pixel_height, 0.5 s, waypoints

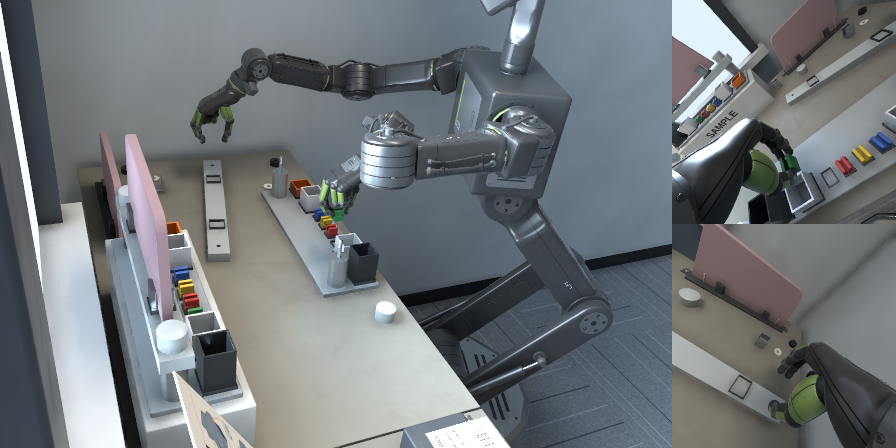R -245 749 1564, -1 100 0, -98 -1 -19, 41, tips 15 19 124, 23 75 126, 7 75 125, -10 40 66, -22 39 59. L 80 751 1256, 0 100 -1, 94 0 34, 18, tips 15 -30 124, 24 -63 125, 6 -63 125, -10 -43 56, -22 -42 51. Base. Camera 879, 5 53 85, 99 -10 0

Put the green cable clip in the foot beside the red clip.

R213137129500500500501t500500500r500500500l500500500 L338230050500496500485t502479493i498511496m499510496r500499500l500500500 B500500500
